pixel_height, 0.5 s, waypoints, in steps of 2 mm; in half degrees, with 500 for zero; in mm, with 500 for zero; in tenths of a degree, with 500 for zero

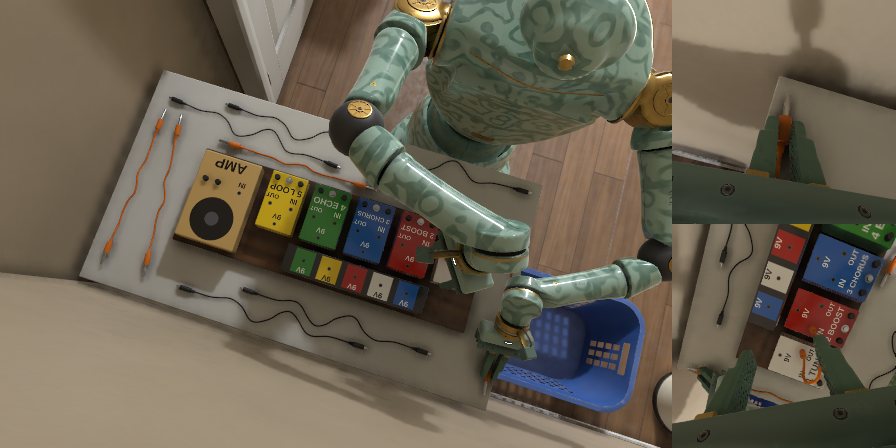R 193 885 78, -19 98 -6, -27 0 96, 58. L 345 1128 -140, -20 57 -79, -97 -1 24, 12. Base. Camera 1944, 0 98 17, 100 0 0

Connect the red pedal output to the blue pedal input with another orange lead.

R440267528501502498500 L494367433496482500488 B500500500
